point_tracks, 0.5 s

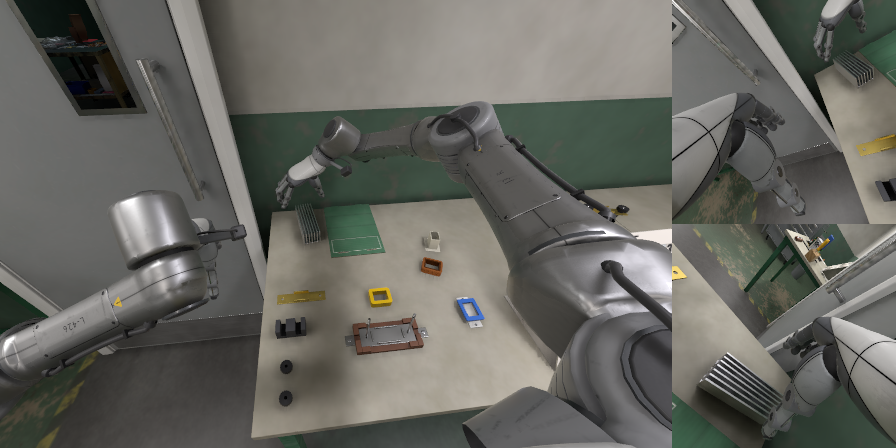R -100 -75 835, -6 58 81, -96 18 -20, 104, tips 9 -10 133, 25 112 135, 7 113 135, -11 113 131. L -238 83 536, 0 74 68, 37 63 -68, 104, tips 9 10 133, 25 -112 135, 7 -113 135, -11 -113 131. Base. Camera 639, 0 -74 -68
0: (300.5, 169.6, 0.738)
1: (321.9, 195.4, 0.848)
2: (282.1, 202.0, 0.823)
3: (0.009, -0.010, 0.133)
4: (0.025, 0.112, 0.135)
5: (0.007, 0.113, 0.135)
6: (-0.011, 0.113, 0.131)
10: (192.8, 219.9, 0.455)
11: (216.7, 290.2, 0.494)
12: (212.1, 243.9, 0.579)
13: (0.009, 0.010, 0.133)
14: (0.025, -0.112, 0.135)
15: (0.007, -0.113, 0.135)
16: (-0.011, -0.113, 0.131)
base: (0.000, 0.000, 0.000)

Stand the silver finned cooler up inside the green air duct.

0: (302.7, 179.4, 0.759)
1: (320.9, 203.8, 0.867)
2: (286.9, 209.6, 0.845)
3: (0.011, 0.001, 0.133)
4: (0.025, 0.101, 0.135)
5: (0.006, 0.102, 0.135)
6: (-0.011, 0.102, 0.131)
10: (192.8, 219.9, 0.455)
11: (216.6, 290.3, 0.494)
12: (212.0, 243.9, 0.579)
